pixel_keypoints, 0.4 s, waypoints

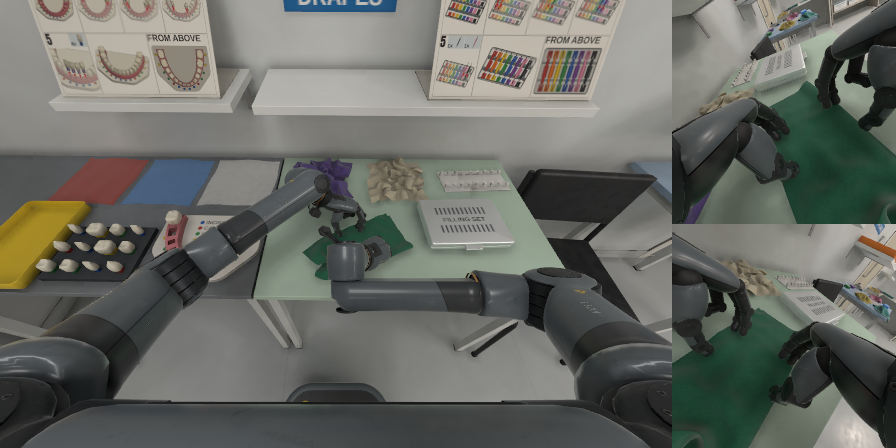R 86 92 690, -7 42 90, 86 -44 27, 44, tips 16 17 123, 26 77 124, 6 77 125, -13 40 66. L 41 17 757, 13 76 63, -93 31 -17, 45, tips 16 -16 123, 26 -78 125, 6 -78 125, -13 -40 67. Base. Head 0 52. Camera 1421, 0 -61 -79

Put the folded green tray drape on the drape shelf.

R537526520518558516538539518t500500500i500500500m500500500r500500500 L509461502502514501524503503t500500500i500500500m500500500r500500500 B500500500
